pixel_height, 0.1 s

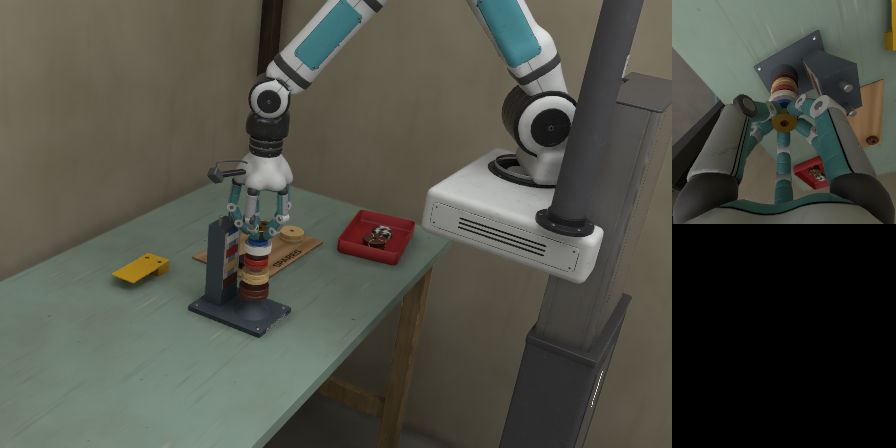R -72 598 1277, 0 100 0, 30 0 95, 26, tips 0 -19 146, 19 -6 146, 13 18 146, -13 17 146, -19 -7 146. Camera 789, 5 41 91, 99 -12 0

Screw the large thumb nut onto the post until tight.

R258228189500552500485t500513493i483509489m489483489r510483489l518507489
